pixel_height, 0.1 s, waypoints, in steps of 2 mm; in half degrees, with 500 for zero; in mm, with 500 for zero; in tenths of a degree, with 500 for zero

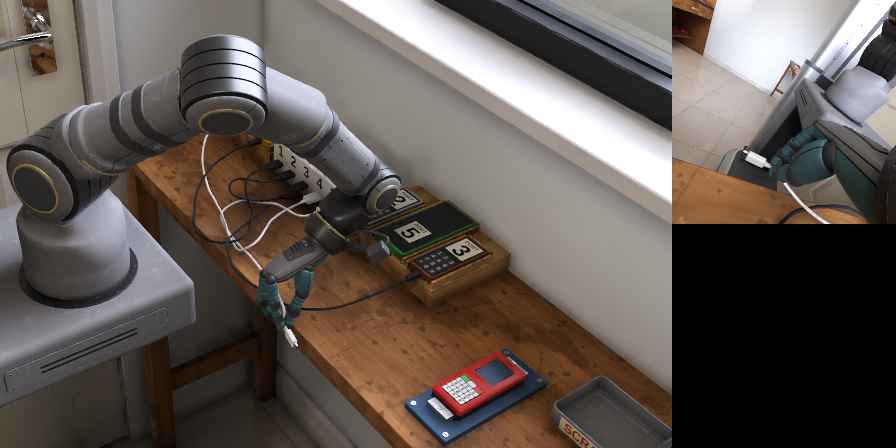R -29 869 943, -7 97 -25, -95 -14 -29, 0, tips 12 31 105, 18 42 105, 4 42 106. Base. Camera 1689, 3 60 80, 100 -5 0

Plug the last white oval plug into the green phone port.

R286318410500497500501t501510496i499496498m500498498 B500500500
